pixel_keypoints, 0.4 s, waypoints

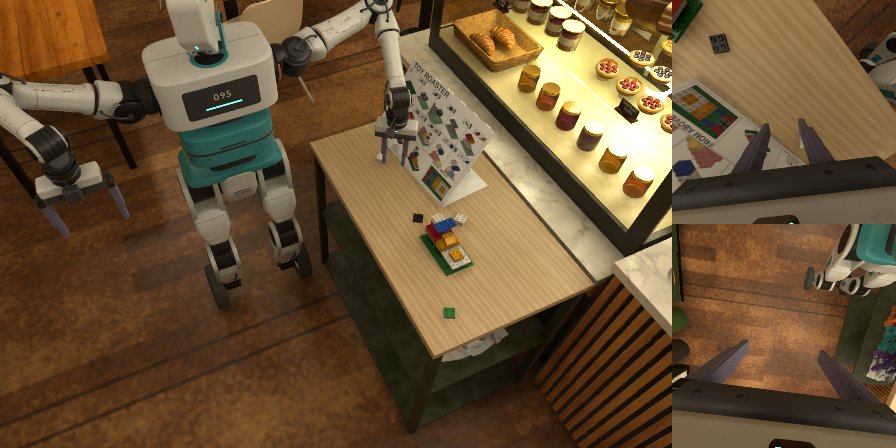R -575 -4 1263, 2 60 80, 92 -32 22, 128. L 193 -214 1761, 3 60 80, -98 -14 14, 52. Base. Camera 2146, -2 -60 -80

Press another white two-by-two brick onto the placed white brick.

R240447500 L548348533536383533555390530 B500500500
